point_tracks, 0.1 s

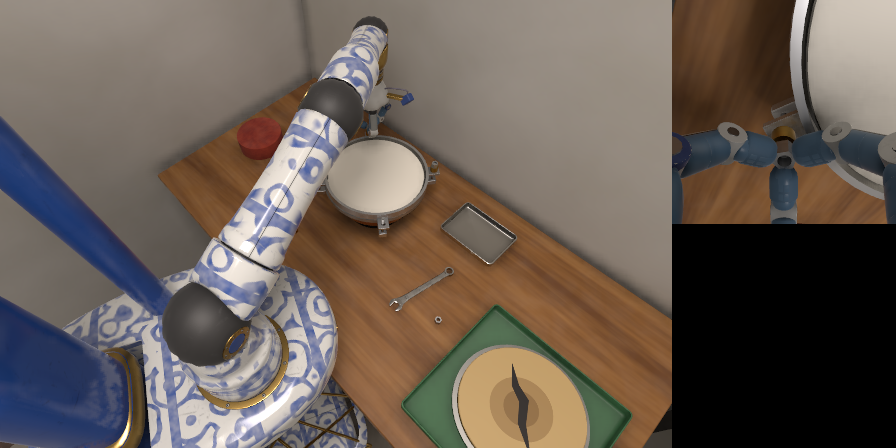R 84 -241 1048, 6 55 83, -78 54 -30, 12, tips 0 -14 132, 12 7 132, -12 6 133. Base. Camera 1642, -7 -55 -83
0: (368.7, 88.6, 0.949)
1: (373.0, 124.6, 1.053)
2: (363.5, 130.5, 1.044)
3: (0.000, -0.014, 0.132)
4: (0.012, 0.007, 0.132)
5: (-0.012, 0.006, 0.133)
base: (0.000, 0.000, 0.000)

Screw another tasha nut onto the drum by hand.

0: (368.8, 88.6, 0.949)
1: (371.5, 125.8, 1.051)
2: (365.3, 129.4, 1.046)
3: (0.000, -0.010, 0.131)
4: (0.007, 0.004, 0.130)
5: (-0.007, 0.004, 0.129)
